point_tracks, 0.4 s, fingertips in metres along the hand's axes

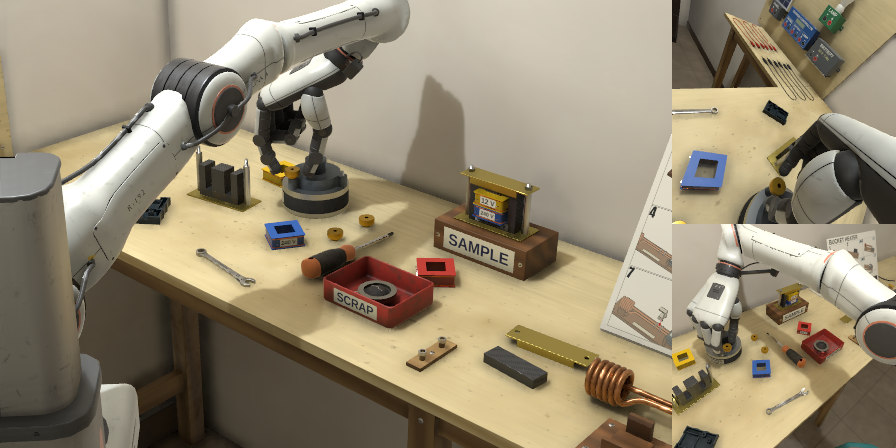R -72 -98 1846, 0 89 45, -98 -9 18, 18, tips 21 39 176, 22 95 178, 9 61 103, -14 57 94, -30 56 84. Base. Camera 799, 1 -90 -43
0: (289.8, 94.6, 1.792)
1: (302.2, 164.5, 1.842)
2: (279.9, 162.6, 1.849)
3 thumb: (0.021, 0.039, 0.176)
4 index: (0.022, 0.095, 0.178)
5 middle: (0.009, 0.061, 0.103)
6 ring: (-0.014, 0.057, 0.094)
7 little: (-0.030, 0.056, 0.084)
base: (0.000, 0.000, 0.000)

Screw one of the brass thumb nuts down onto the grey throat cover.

0: (290.0, 95.1, 1.792)
1: (301.0, 165.0, 1.842)
2: (280.9, 163.3, 1.848)
3 thumb: (0.021, 0.043, 0.176)
4 index: (0.022, 0.092, 0.178)
5 middle: (0.009, 0.061, 0.106)
